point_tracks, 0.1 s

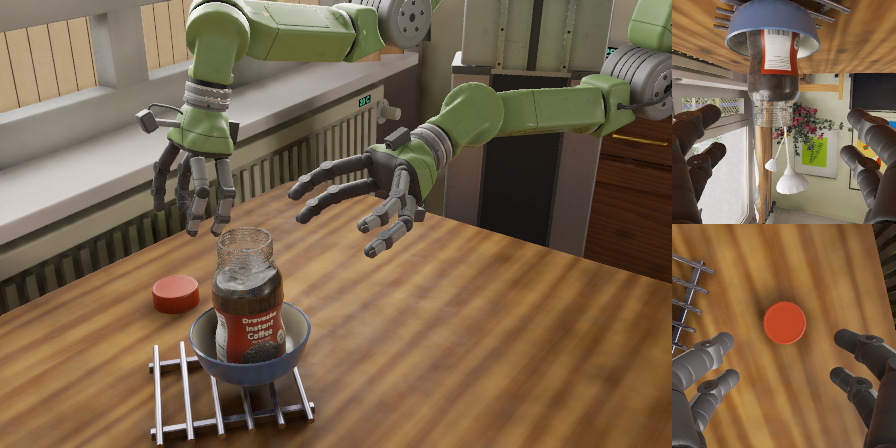R -203 -13 997, -21 95 25, -61 -32 73, 82, tips 18 -49 147, 18 49 146, -18 49 146, -18 -49 146. L -1 -5 854, -71 54 -44, 66 32 -68, 104, tips 18 60 147, 18 -60 147, -18 -60 147, -18 60 147. Camera 1319, 0 -90 -44
0: (200.8, 127.7, 0.968)
1: (204.3, 225.6, 0.961)
2: (170.0, 202.2, 1.034)
3: (0.018, -0.049, 0.147)
4: (0.018, 0.049, 0.146)
5: (-0.018, 0.049, 0.146)
6: (-0.018, -0.049, 0.146)
10: (403.1, 166.8, 0.907)
11: (371.3, 236.5, 0.811)
12: (300.9, 203.4, 0.896)
13: (0.018, 0.060, 0.147)
14: (0.018, -0.060, 0.147)
15: (-0.018, -0.060, 0.147)
16: (-0.018, 0.060, 0.147)

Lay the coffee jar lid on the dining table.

done
